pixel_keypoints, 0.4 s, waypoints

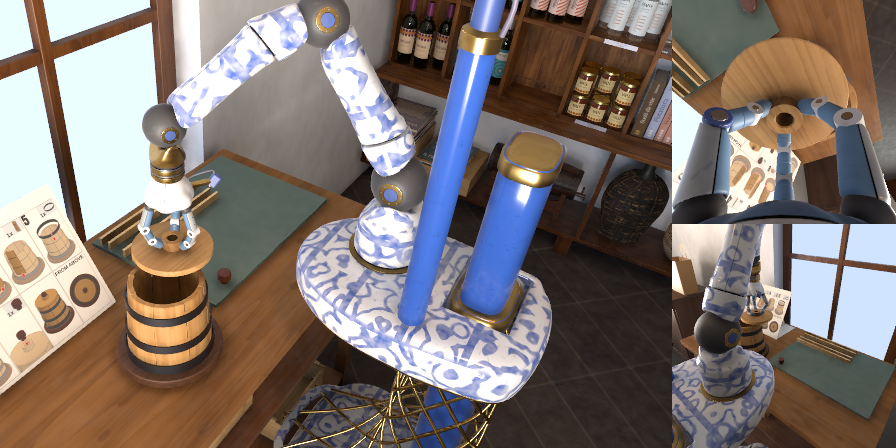R -321 27 1223, -11 78 62, 2 62 -78, 35, tips 0 -25 146, 23 13 147, -22 13 146. Base. Camera 1049, 10 -79 -61

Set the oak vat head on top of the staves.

R325473461331539458327560466t500516493i479487490m519489491
